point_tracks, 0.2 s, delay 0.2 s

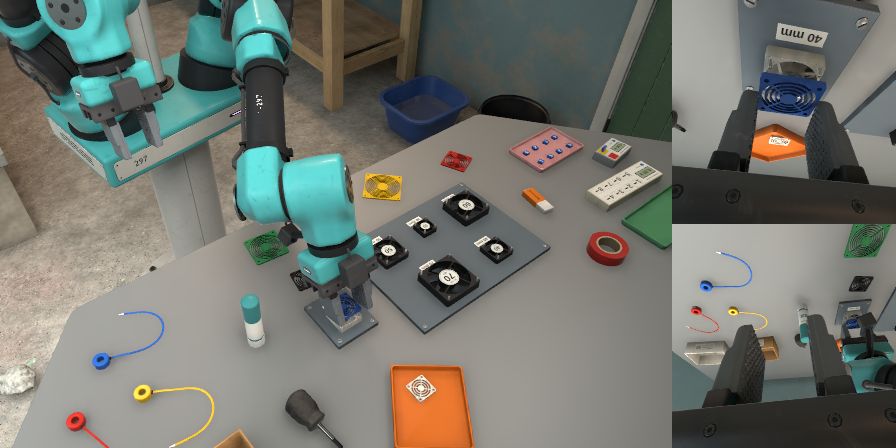R -277 -113 793, 18 85 50, 76 -44 48, 36. L 18 117 823, 20 86 47, 81 -42 42, 39. Camera 1562, 0 -71 -70
0: (103.3, 55.6, 0.733)
1: (117.3, 149.0, 0.779)
2: (154.5, 134.2, 0.806)
10: (330.2, 233.0, 0.767)
11: (363.2, 294.5, 0.835)
12: (330.7, 313.8, 0.810)

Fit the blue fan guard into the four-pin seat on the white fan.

0: (103.3, 55.7, 0.733)
1: (117.3, 149.0, 0.779)
2: (154.4, 134.2, 0.806)
10: (331.5, 236.4, 0.770)
11: (362.1, 298.5, 0.837)
12: (334.2, 315.3, 0.815)
